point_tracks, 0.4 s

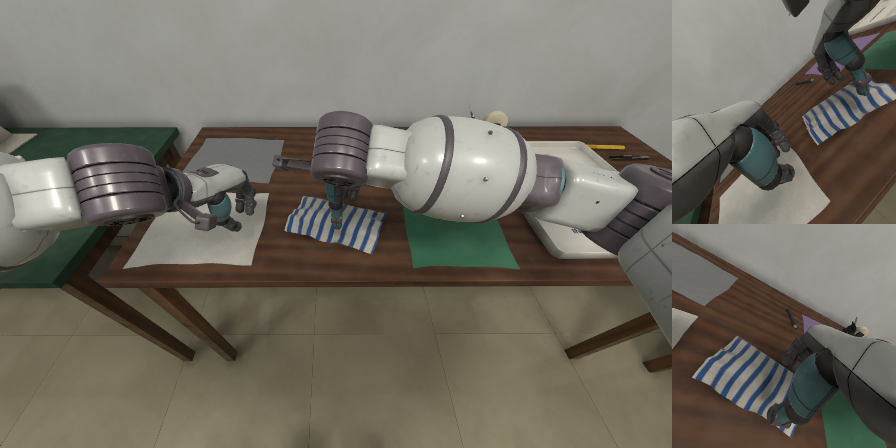R 16 -41 603, -1 67 75, 25 -72 65, 77, tips 21 9 153, 30 107 155, 5 107 154. L -206 -17 555, 0 53 85, -29 81 -50, 23, tips 21 -36 153, 30 -80 154, 5 -80 155. Base. Head 0 49. Camera 1323, 0 -66 -75
0: (343.5, 162.4, 0.513)
1: (336.6, 220.3, 0.572)
2: (346.5, 192.2, 0.634)
3: (0.021, 0.009, 0.153)
4: (0.030, 0.107, 0.155)
5: (0.005, 0.107, 0.154)
10: (218.0, 177.1, 0.453)
11: (234.6, 223.1, 0.544)
12: (244.2, 207.0, 0.566)
13: (0.021, -0.036, 0.153)
14: (0.030, -0.080, 0.154)
15: (0.005, -0.080, 0.155)
base: (0.000, 0.000, 0.000)
head: (0.003, 0.849)

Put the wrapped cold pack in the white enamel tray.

0: (343.4, 155.6, 0.533)
1: (335.3, 213.3, 0.589)
2: (347.7, 184.6, 0.656)
3: (0.021, 0.003, 0.153)
4: (0.030, 0.112, 0.155)
5: (0.005, 0.113, 0.154)
10: (206.6, 168.1, 0.446)
11: (222.7, 220.7, 0.528)
12: (235.8, 202.4, 0.557)
13: (0.022, -0.031, 0.153)
14: (0.030, -0.086, 0.154)
15: (0.006, -0.086, 0.155)
head: (0.004, 0.848)
